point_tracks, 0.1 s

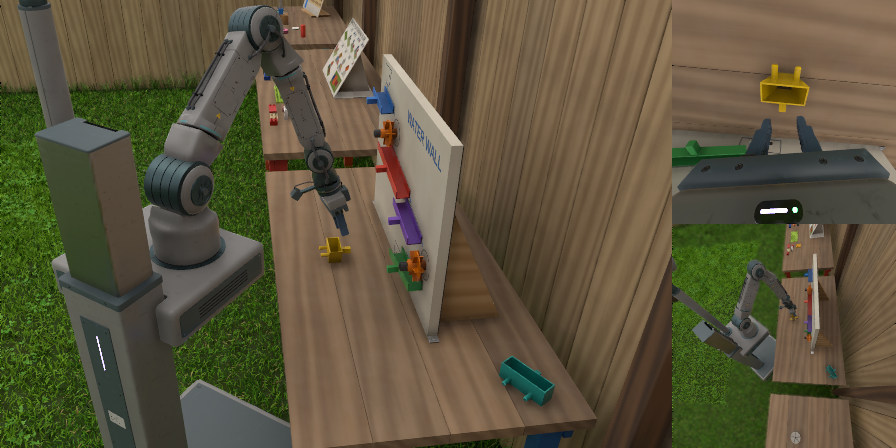R 15 9 1658, 27 81 52, -30 -45 84, 36. Base. Camera 967, 2 -86 -52
0: (328.7, 189.5, 1.595)
1: (343.9, 231.1, 1.634)
2: (337.5, 221.8, 1.681)
base: (0.000, 0.000, 0.000)

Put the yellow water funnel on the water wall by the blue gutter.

0: (330.3, 191.6, 1.597)
1: (342.7, 233.8, 1.637)
2: (339.4, 223.2, 1.684)
base: (0.000, 0.000, 0.001)
